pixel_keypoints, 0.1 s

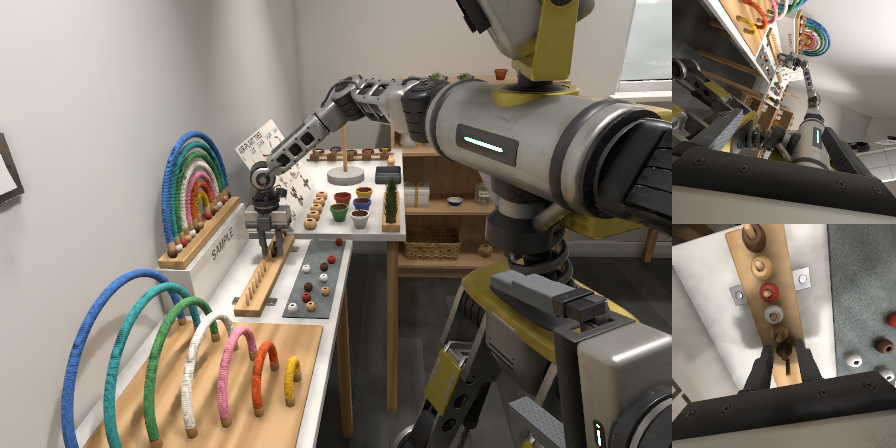R -169 70 1180, 5 91 42, 99 0 -13, 31. L 154 105 373, -26 -15 96, -20 -96 -20, 110. Base. Camera 587, -5 -91 -42

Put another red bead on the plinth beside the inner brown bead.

R432461489428523490446524489 L813812500671577500689784500 B500500500
